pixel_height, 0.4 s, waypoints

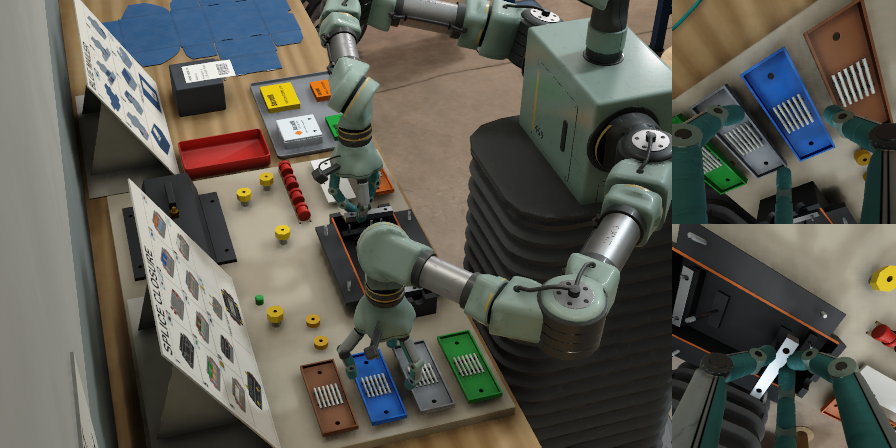R 12 1171 1503, 2 100 -7, -25 8 97, 10, tips 0 -18 146, 7 8 143, -7 8 143. L 48 1213 1155, 0 100 0, -96 0 -26, 90, tips 0 53 147, 46 -26 146, -46 -26 146. Base. Camera 1291, -2 62 78, 100 2 0

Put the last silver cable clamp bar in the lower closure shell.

R354210086500498500490t500509496i497495497m504495497 L384363078500500500501t500500500i500500500m500500500 B500500500
